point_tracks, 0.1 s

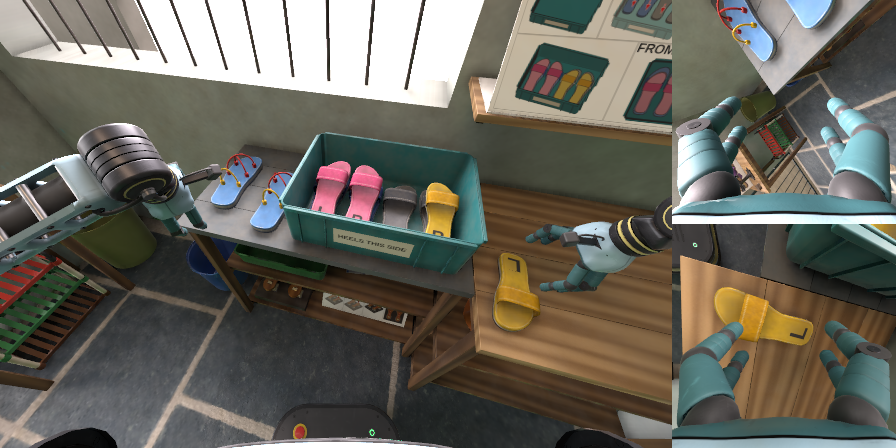R 434 79 521, -17 40 90, 3 -91 42, 85, tips 18 -50 131, 19 51 131, -19 50 131, -19 -50 131. L -305 -40 501, -30 13 94, 41 91 0, 90, tips 19 53 131, 19 -53 131, -19 -52 131, -19 53 131. Base. Head 0 50. Camera 595, 0 -64 -77
0: (614.3, 241.6, 0.414)
1: (554.8, 287.3, 0.500)
2: (538.9, 237.6, 0.543)
3: (0.018, -0.050, 0.131)
4: (0.019, 0.051, 0.131)
5: (-0.019, 0.050, 0.131)
6: (-0.019, -0.050, 0.131)
10: (159.0, 186.5, 0.388)
11: (191.9, 228.2, 0.502)
12: (169.3, 177.4, 0.501)
13: (0.019, 0.053, 0.131)
14: (0.019, -0.053, 0.131)
15: (-0.019, -0.052, 0.131)
16: (-0.019, 0.053, 0.131)
base: (0.000, 0.000, 0.000)
head: (0.001, 0.874)

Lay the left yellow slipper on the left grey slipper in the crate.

0: (625.6, 262.2, 0.423)
1: (557.9, 306.9, 0.494)
2: (548.9, 260.6, 0.552)
3: (0.018, -0.051, 0.131)
4: (0.019, 0.050, 0.131)
5: (-0.019, 0.051, 0.131)
6: (-0.019, -0.051, 0.131)
10: (159.0, 186.5, 0.388)
11: (191.9, 228.3, 0.502)
12: (169.2, 177.4, 0.502)
14: (0.019, -0.052, 0.131)
15: (-0.019, -0.053, 0.131)
head: (0.002, 0.874)
